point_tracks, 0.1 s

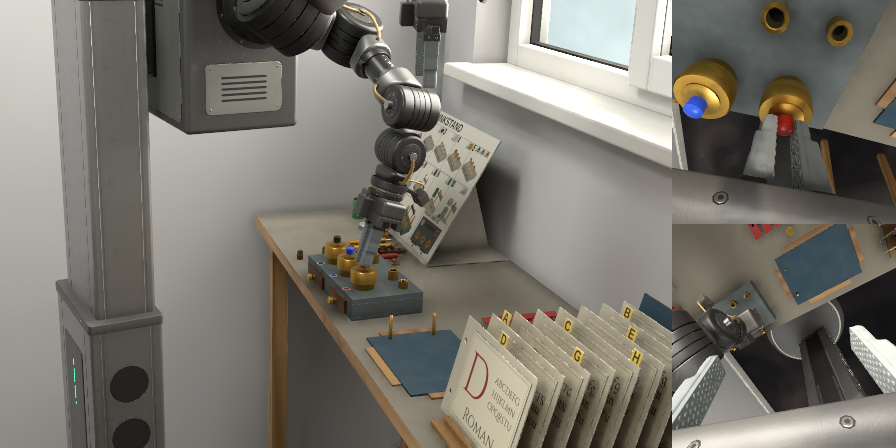R 144 -242 1581, -2 95 31, 2 31 -95, 110. L 52 62 1797, -30 93 19, 34 29 -89, 14. Base. Camera 701, 3 -95 -30
0: (428.3, -2.7, 1.545)
1: (420.2, 67.1, 1.643)
2: (429.0, 80.0, 1.519)
10: (383.8, 195.6, 1.774)
11: (366.7, 260.0, 1.782)
12: (360.0, 254.1, 1.812)
base: (0.000, 0.000, 0.000)

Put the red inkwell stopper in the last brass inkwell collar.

0: (428.4, -2.7, 1.545)
1: (420.3, 67.1, 1.643)
2: (429.1, 80.0, 1.520)
10: (383.3, 196.2, 1.774)
11: (367.4, 261.6, 1.777)
12: (358.4, 253.7, 1.817)
